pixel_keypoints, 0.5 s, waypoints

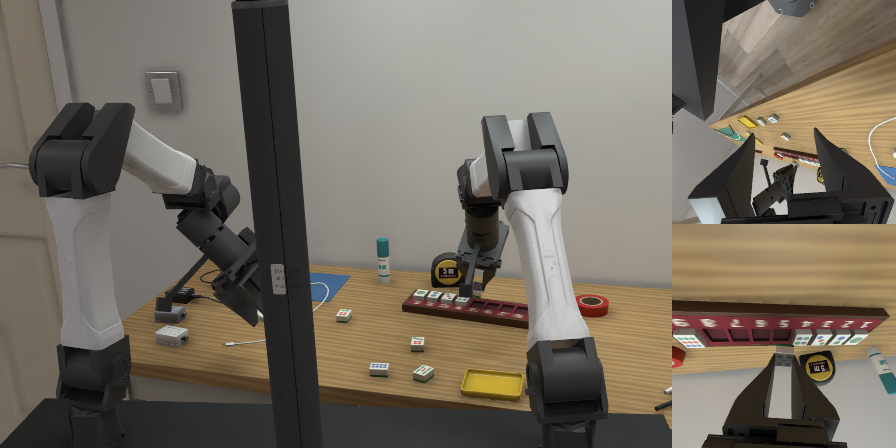R 262 113 1451, 17 57 80, -92 -21 34, 21. L -122 148 1244, 71 69 17, -43 22 88, 75. Camera 634, -6 -95 -31

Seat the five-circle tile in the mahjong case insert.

R637544503648599504632592502
